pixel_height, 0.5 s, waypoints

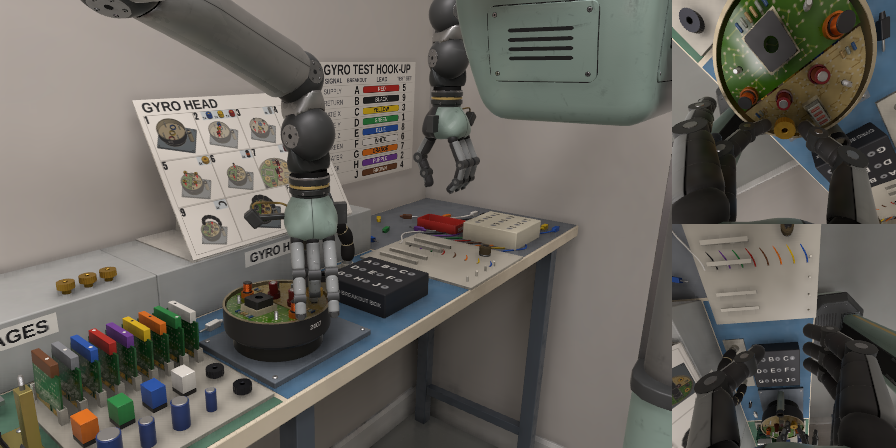R 212 224 1078, 1 100 0, 75 -1 -66, 44, tips 0 -32 145, 23 30 147, 0 30 147, -23 30 147. L -36 329 786, 2 100 0, -12 0 99, 30, tips 0 25 145, 23 -81 144, 0 -22 146, -23 -83 143. Base. Camera 427, 0 28 96, 100 0 0

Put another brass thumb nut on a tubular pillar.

R442180203500500500499t500501500i500500500m500501500r500500500 L307265132500498500502t500501500i500479486m500499500r500482487 B500500500
